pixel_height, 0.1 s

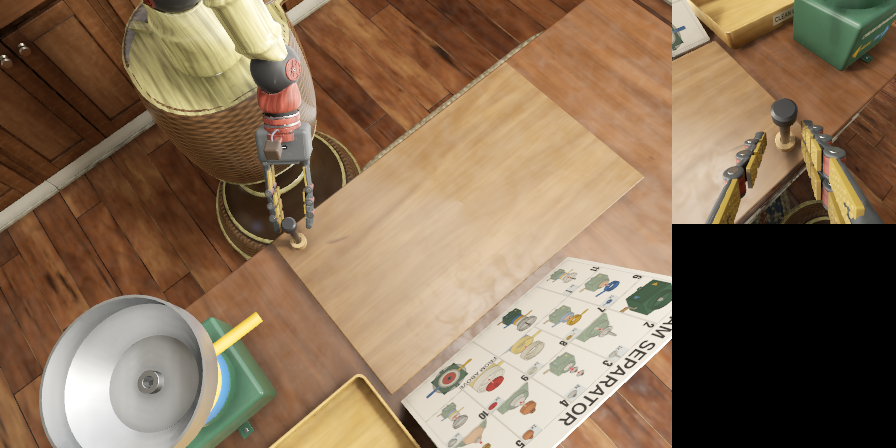R -172 850 324, -1 75 -67, -100 -1 1, 44. Camera 939, -10 94 34, 99 11 0

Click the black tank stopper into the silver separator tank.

R293225077500500500500
